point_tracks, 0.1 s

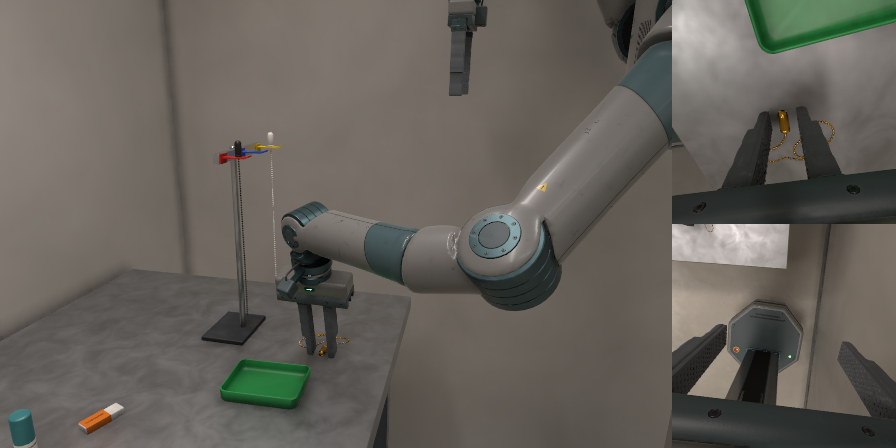R 258 -282 1045, 1 96 27, 33 -26 91, 128. L -27 232 937, 7 88 47, -95 -8 29, 30. Camera 491, 0 -96 -27
0: (462.0, 26.9, 1.012)
1: (454.4, 88.8, 0.978)
2: (461.9, 87.9, 1.112)
10: (314.9, 295.0, 0.880)
11: (308.4, 344.8, 0.944)
12: (333.4, 348.8, 0.930)

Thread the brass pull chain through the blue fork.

0: (462.0, 27.0, 1.013)
1: (454.3, 88.8, 0.978)
2: (461.8, 87.9, 1.112)
10: (315.0, 295.3, 0.880)
11: (309.7, 345.3, 0.943)
12: (332.2, 348.7, 0.931)
